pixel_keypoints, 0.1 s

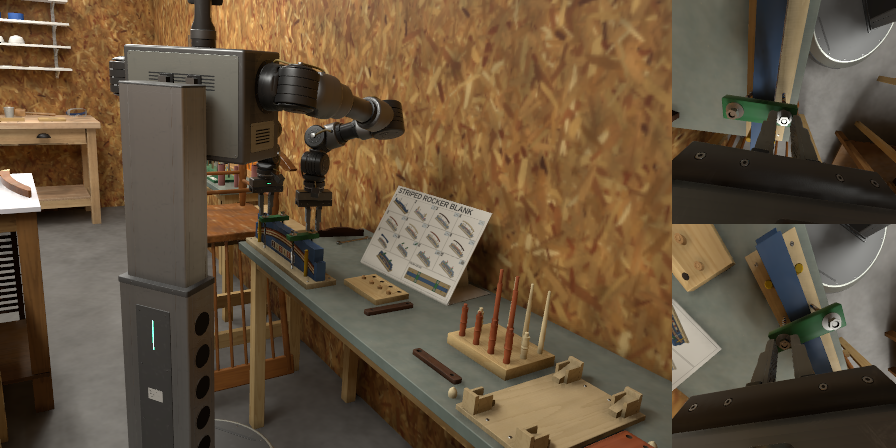R -76 10 1861, -5 96 27, -95 3 -30, 20. L -248 -44 2018, -6 96 27, -90 7 -43, 20. Base. Camera 667, 5 -96 -27

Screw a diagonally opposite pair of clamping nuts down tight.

R477449500480502504472504495 L430430500425481497433478504 B500500500
